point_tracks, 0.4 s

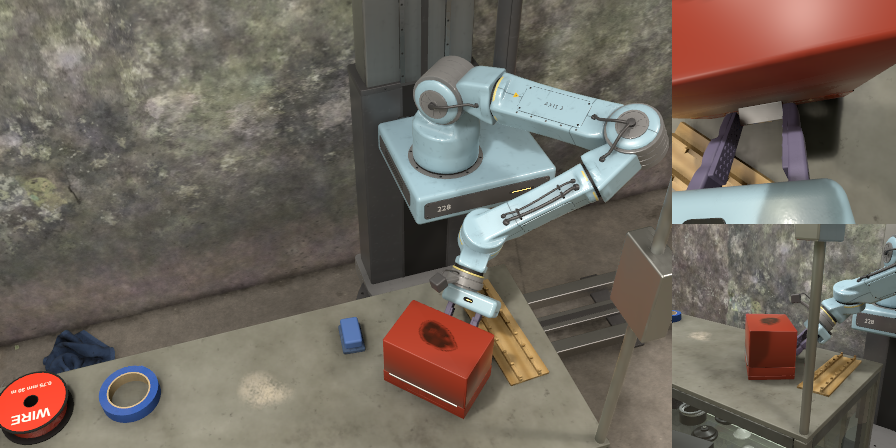R 211 201 1506, -35 94 6, -83 -34 44, 40. Camera 1250, -7 -72 -69
0: (468.0, 269.6, 1.499)
1: (459.7, 334.4, 1.493)
2: (431.7, 322.1, 1.519)

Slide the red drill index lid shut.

0: (468.0, 269.5, 1.499)
1: (457.9, 333.5, 1.494)
2: (433.6, 322.8, 1.517)
